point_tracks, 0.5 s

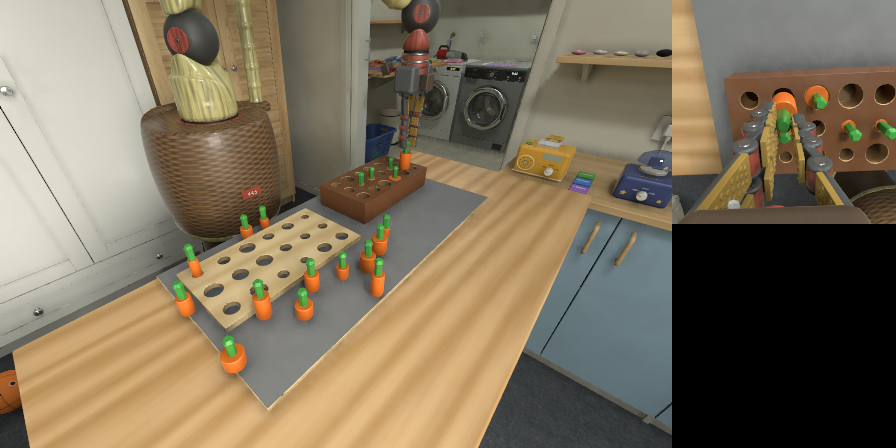R 188 -225 805, 2 83 55, -68 41 -60, 13. Camera 419, -2 -83 -55
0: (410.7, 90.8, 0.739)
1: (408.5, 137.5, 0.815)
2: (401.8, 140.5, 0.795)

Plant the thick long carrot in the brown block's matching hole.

0: (409.0, 105.3, 0.758)
1: (405.9, 150.3, 0.830)
2: (401.9, 152.3, 0.818)
